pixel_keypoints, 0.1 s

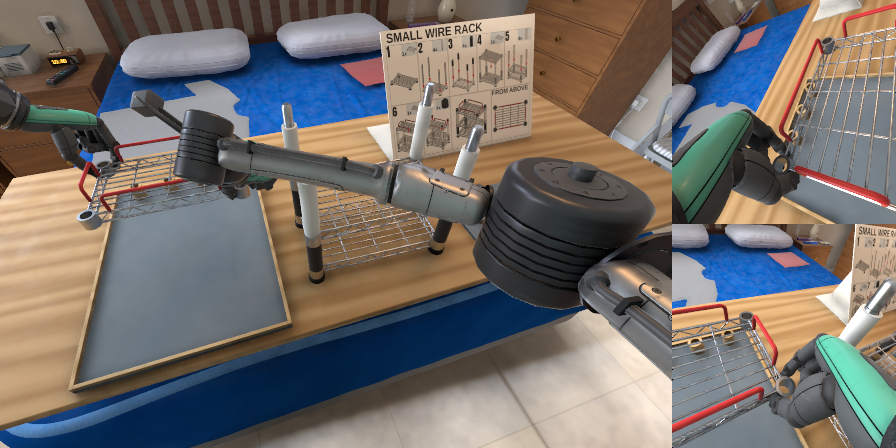R -168 -65 549, -36 46 81, 49 -65 58, 10, tips 15 29 124, 15 63 125, 7 45 63, -10 42 56, -22 41 51. L -431 -107 589, 12 72 68, -49 64 -59, 10, tips 16 -29 124, 15 -62 125, 6 -45 63, -10 -41 57, -22 -41 51. Base. Head 6 39. Camera 681, -1 -68 -73

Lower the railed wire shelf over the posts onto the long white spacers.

R409313393397406417405396409t503520494i503481493m500500500r499500499l500500500 L208264412254377428265369420t500482494i503517494m500500500r500499499l500499499 B500500500
